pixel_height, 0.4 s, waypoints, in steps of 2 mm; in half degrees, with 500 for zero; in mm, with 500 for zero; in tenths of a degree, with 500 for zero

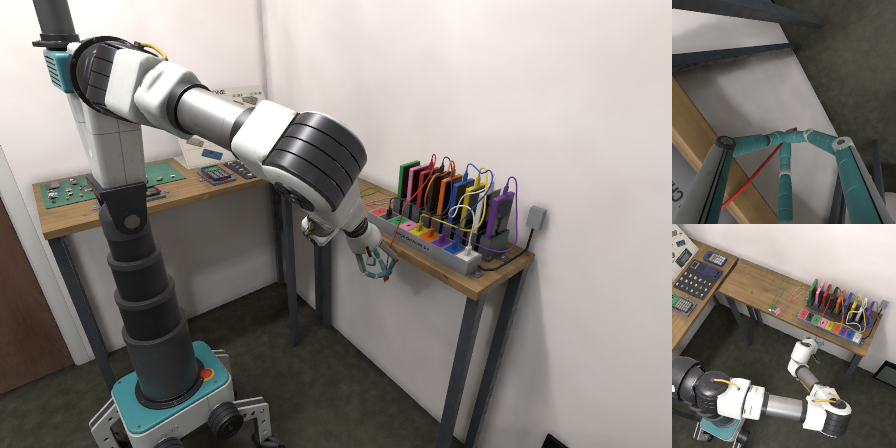R 138 591 842, 43 84 34, -86 27 42, 0, tips 0 -3 200, 4 4 199, -4 5 201. Base. Camera 1358, 0 47 88, 100 0 0

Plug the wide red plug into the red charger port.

R382268391500500500504t500513495i489492495m515489493 B501500500
